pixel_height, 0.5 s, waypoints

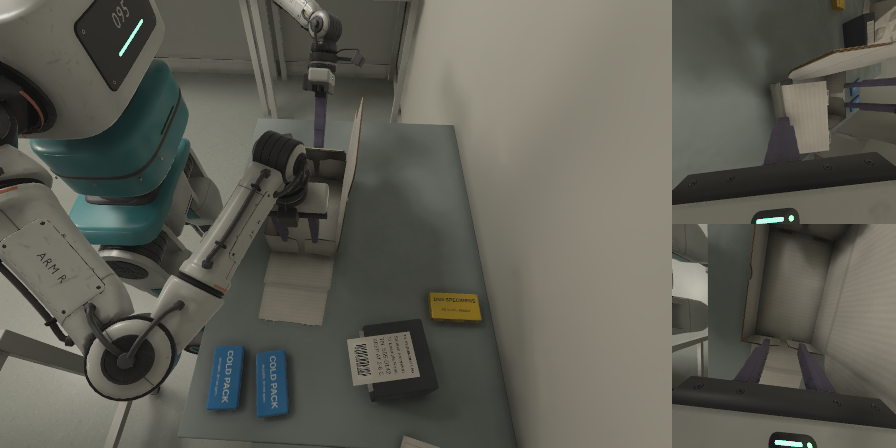R -74 619 370, 2 100 9, 100 -1 -8, 52. L -42 618 640, -7 77 -64, -9 -64 -76, 0. Base. Camera 703, 0 84 54, 100 0 0

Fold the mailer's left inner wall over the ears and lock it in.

R299238071499500502501 L319143085495499501540 B500500500
